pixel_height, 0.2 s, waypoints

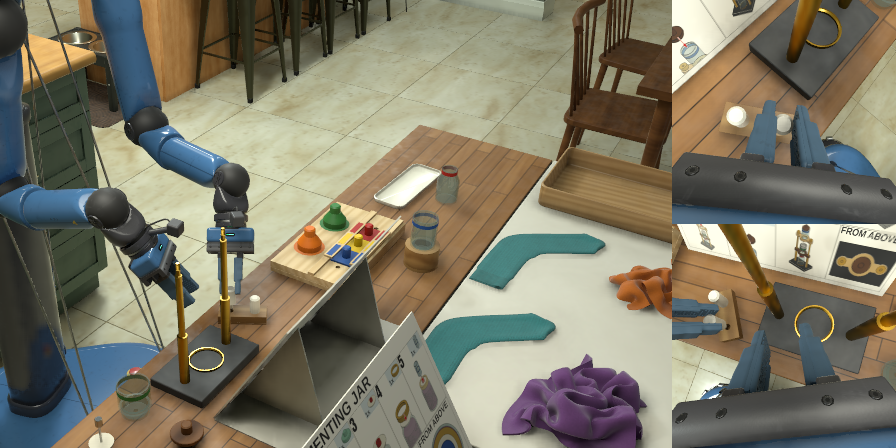R -236 987 1316, 60 80 -2, -4 0 -100, 33. L -169 1056 1429, 4 77 -64, -100 0 -6, 20. Base. Camera 1133, 2 53 85, 100 -4 0

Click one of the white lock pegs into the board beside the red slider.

R186292146499499500500 L244249138500486500480 B500499500
